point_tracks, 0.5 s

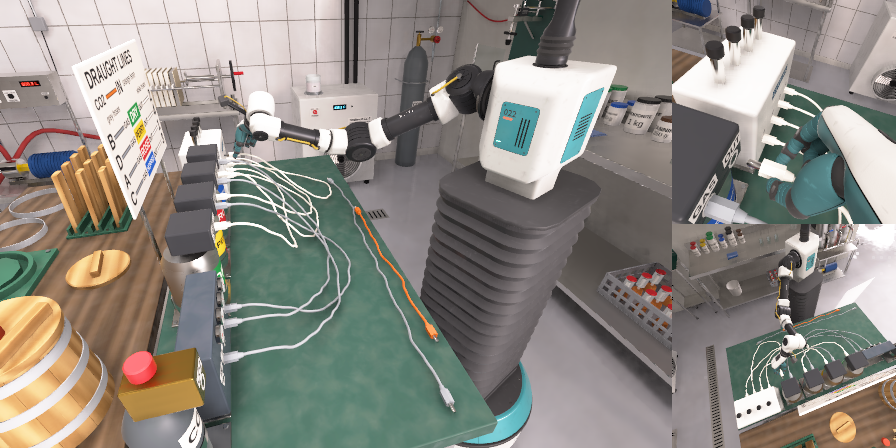R -334 -237 1131, -43 80 41, -23 -54 81, 5, tips 16 33 124, 16 61 125, 7 45 63, -10 44 55, -22 42 50. Base. Camera 1444, -1 -83 -56
0: (246.3, 118.5, 1.081)
1: (234.7, 153.3, 1.120)
2: (234.8, 150.6, 1.141)
3: (0.016, 0.033, 0.124)
4: (0.016, 0.061, 0.125)
5: (0.007, 0.045, 0.063)
6: (-0.010, 0.044, 0.055)
7: (-0.022, 0.042, 0.050)
base: (0.000, 0.000, 0.000)

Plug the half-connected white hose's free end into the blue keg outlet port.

0: (238.0, 119.6, 1.075)
1: (226.9, 154.3, 1.118)
2: (227.2, 152.1, 1.134)
3: (0.018, 0.048, 0.119)
4: (0.019, 0.045, 0.120)
6: (-0.010, 0.043, 0.056)
7: (-0.021, 0.042, 0.051)
